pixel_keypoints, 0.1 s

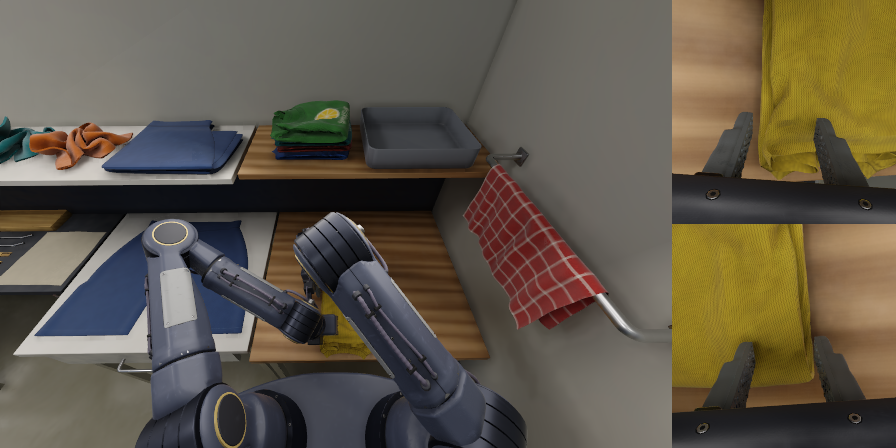R -30 224 793, 16 79 59, -98 10 14, 47. L -35 304 707, 18 44 88, 98 -9 -15, 48. Base. Head 0 47. Camera 1544, 0 -68 -73

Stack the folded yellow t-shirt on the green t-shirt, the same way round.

R482563500 L477649499 B500500500
